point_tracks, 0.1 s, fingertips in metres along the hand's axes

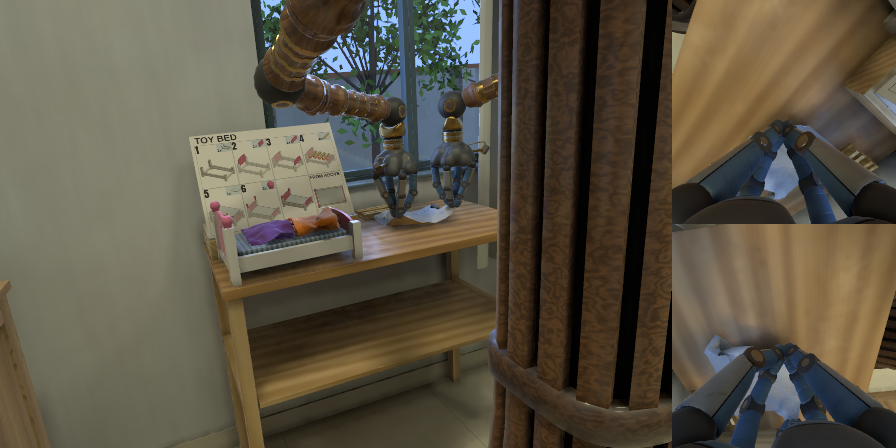R 360 -73 1395, 8 96 26, -51 27 -82, 1, tips 0 -7 180, 10 1 183, -1 13 182, -12 -1 179. L 179 -40 1335, 9 96 26, -97 14 -21, 0, tips 0 6 182, 9 -3 183, 0 -12 177, -10 -3 181. Base. Camera 1144, -8 -96 -26
0: (451.8, 160.1, 1.364)
1: (453.4, 198.4, 1.404)
2: (451.4, 199.9, 1.386)
3 thumb: (0.000, -0.007, 0.180)
4 index: (0.010, 0.001, 0.183)
5 middle: (-0.001, 0.013, 0.182)
6 ring: (-0.012, -0.001, 0.179)
10: (393.8, 168.9, 1.304)
11: (392.7, 209.9, 1.333)
12: (399.1, 209.0, 1.337)
13 thumb: (0.000, 0.006, 0.182)
14 index: (0.009, -0.003, 0.183)
15 middle: (0.000, -0.012, 0.177)
16 ring: (-0.010, -0.003, 0.181)
base: (0.000, 0.000, 0.000)

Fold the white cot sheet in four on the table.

0: (451.8, 158.8, 1.363)
1: (453.4, 197.2, 1.402)
2: (451.4, 198.7, 1.386)
3 thumb: (0.000, 0.016, 0.164)
4 index: (-0.029, 0.000, 0.158)
5 middle: (0.000, -0.024, 0.156)
6 ring: (0.018, 0.000, 0.158)
10: (393.6, 167.5, 1.304)
11: (392.5, 208.6, 1.333)
12: (398.9, 207.6, 1.337)
13 thumb: (0.000, -0.021, 0.165)
14 index: (-0.030, 0.000, 0.158)
15 middle: (0.000, 0.014, 0.159)
16 ring: (0.023, 0.000, 0.156)
